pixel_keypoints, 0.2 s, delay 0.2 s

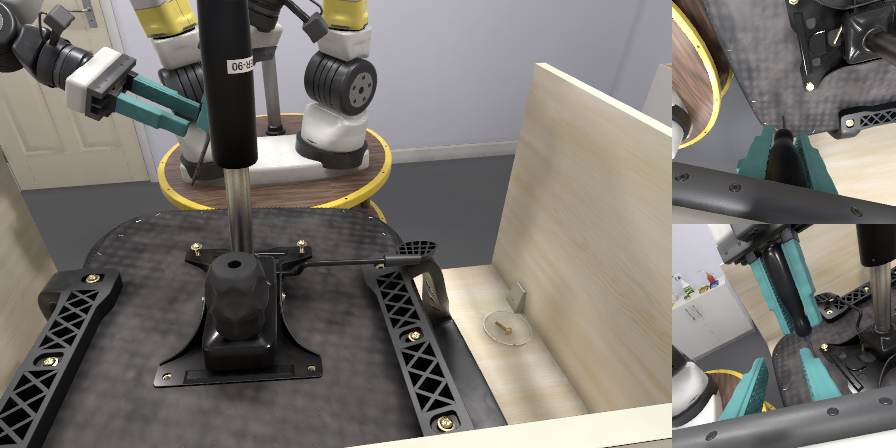R -222 -157 671, 90 36 23, -9 67 -73, 40. L -167 -146 633, -43 74 51, -35 39 -85, 27. Camera 645, -2 -83 -56

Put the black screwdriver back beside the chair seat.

R267288500356325500343356500 L429226517385337532395337495
